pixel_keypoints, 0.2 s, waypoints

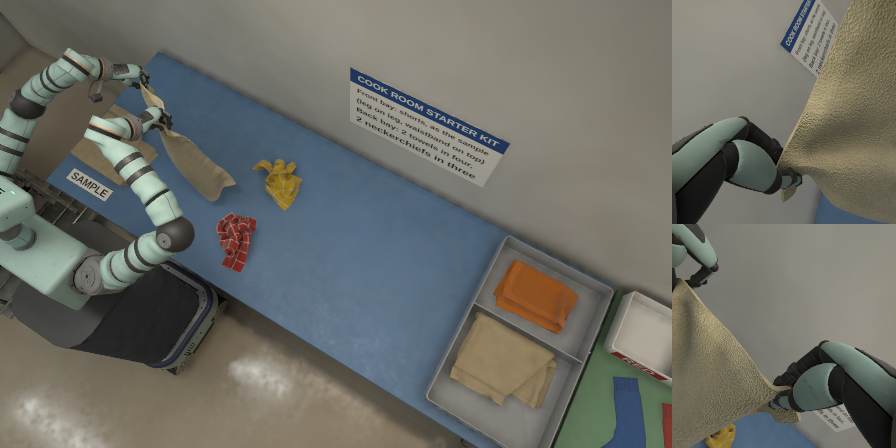R -470 -266 1324, 17 20 97, 59 -80 6, 0, tips 10 34 105, 18 39 104, 4 44 106. L -576 -414 1449, 11 20 97, -90 43 2, 0, tips 12 -31 105, 18 -42 106, 4 -42 106. Base. Camera 1707, -2 -34 -94

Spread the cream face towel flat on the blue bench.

R303327502326360502331353501t508539477i496478487m500485491 L284258489301291491310284491t506462478i496525486m500512492 B500500500
